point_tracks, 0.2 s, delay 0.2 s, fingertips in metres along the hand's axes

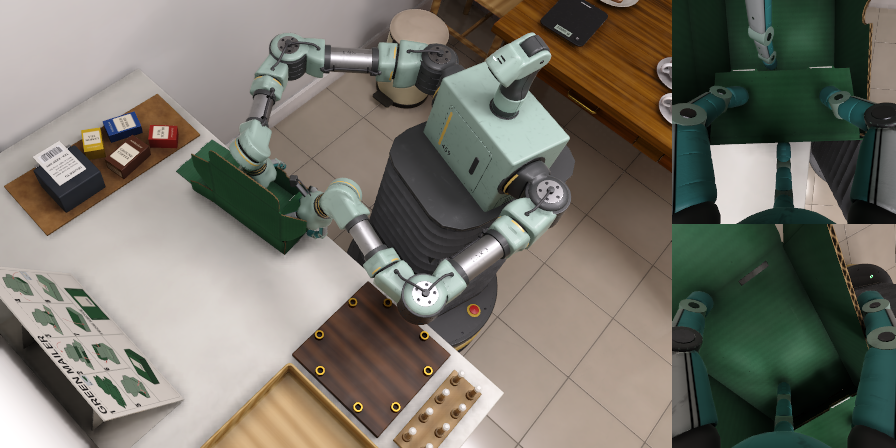R -196 -94 1721, 1 32 95, 99 15 -6, 142, tips 0 -82 147, 72 42 146, -72 41 146. L -94 -15 1644, -45 17 88, 22 -93 29, 80, tips 0 48 147, 41 -24 146, -41 -24 147. Base. Camera 1489, 11 -49 -86
0: (255.3, 169.1, 1.607)
1: (231.0, 182.7, 1.726)
2: (291.1, 191.9, 1.716)
3 thumb: (0.000, -0.082, 0.147)
4 index: (0.072, 0.042, 0.146)
5 middle: (-0.072, 0.041, 0.146)
10: (318.1, 208.0, 1.539)
11: (302.3, 198.7, 1.659)
12: (292.8, 235.4, 1.630)
13 thumb: (0.000, 0.048, 0.147)
14 index: (0.041, -0.024, 0.146)
15 middle: (-0.041, -0.024, 0.147)
base: (0.000, 0.000, 0.000)

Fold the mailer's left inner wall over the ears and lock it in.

0: (255.7, 172.4, 1.618)
1: (231.4, 185.6, 1.737)
2: (291.2, 194.8, 1.727)
3 thumb: (0.000, -0.081, 0.148)
4 index: (0.070, 0.041, 0.147)
5 middle: (-0.071, 0.041, 0.147)
10: (318.1, 207.8, 1.540)
11: (302.4, 198.8, 1.659)
12: (293.1, 234.9, 1.631)
14 index: (0.038, -0.024, 0.147)
15 middle: (-0.041, -0.025, 0.147)
